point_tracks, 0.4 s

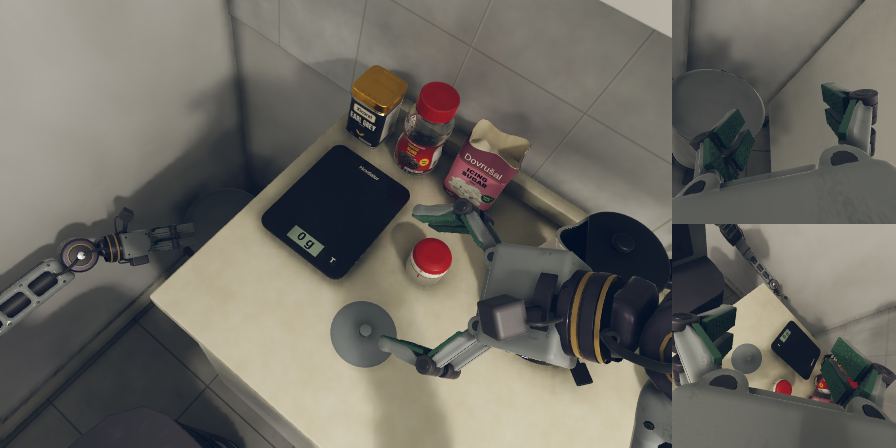R 72 54 450, -71 -8 70, 27 -95 17, 112. L -368 25 1138, 79 -17 59, 59 -3 -80, 96. Camera 1607, 10 -47 -88
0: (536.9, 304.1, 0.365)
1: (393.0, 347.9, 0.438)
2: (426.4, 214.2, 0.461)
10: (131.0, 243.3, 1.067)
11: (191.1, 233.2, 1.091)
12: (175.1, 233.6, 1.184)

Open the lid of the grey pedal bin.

0: (538.5, 305.4, 0.365)
1: (394.1, 349.1, 0.438)
2: (427.6, 215.1, 0.460)
10: (122.6, 261.2, 1.103)
11: (178.2, 240.1, 1.147)
12: (159.6, 249.0, 1.227)
